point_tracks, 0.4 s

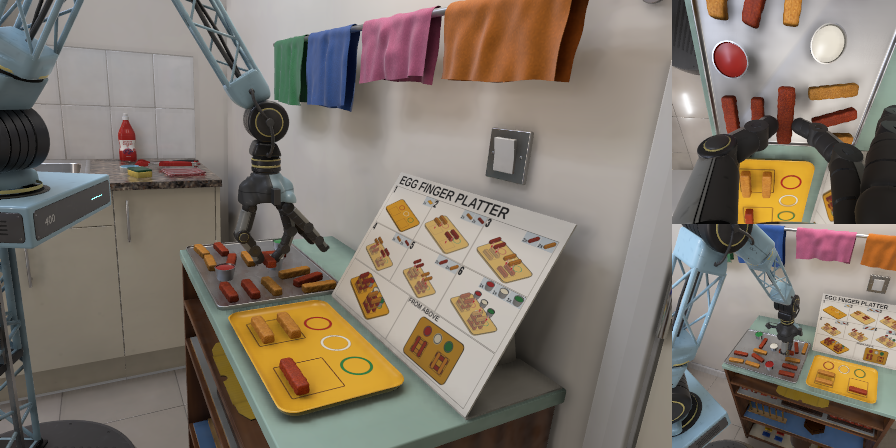R -148 62 1007, -3 96 27, 89 -10 45, 16, tips 0 -19 177, 30 119 162, 0 20 179, -30 120 161. Camera 1277, 5 -96 -27
0: (265.5, 197.2, 0.974)
1: (258.1, 252.9, 0.998)
2: (274.1, 250.7, 1.015)
3: (0.000, -0.019, 0.177)
4: (0.030, 0.119, 0.162)
5: (0.000, 0.020, 0.179)
6: (-0.030, 0.120, 0.161)

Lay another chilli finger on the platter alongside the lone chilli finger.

0: (280.5, 211.0, 0.868)
1: (275.2, 272.2, 0.897)
2: (285.7, 270.6, 0.906)
3: (0.000, -0.016, 0.176)
4: (0.030, 0.122, 0.160)
5: (0.000, 0.015, 0.177)
6: (-0.030, 0.119, 0.161)
